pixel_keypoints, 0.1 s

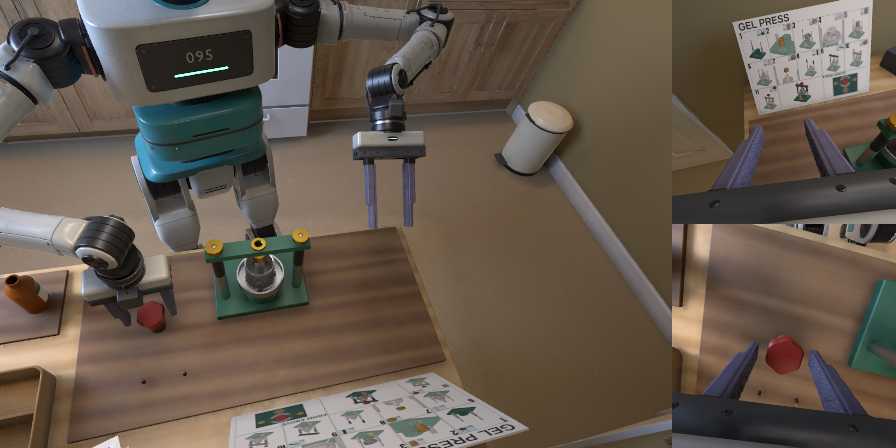R -365 175 790, -13 57 81, 94 -19 28, 73. L 104 -6 767, 4 100 7, -98 5 -18, 59. Base. Camera 860, 12 -58 -81

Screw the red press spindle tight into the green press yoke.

R298593509297640512333627503 L552399500 B500500500
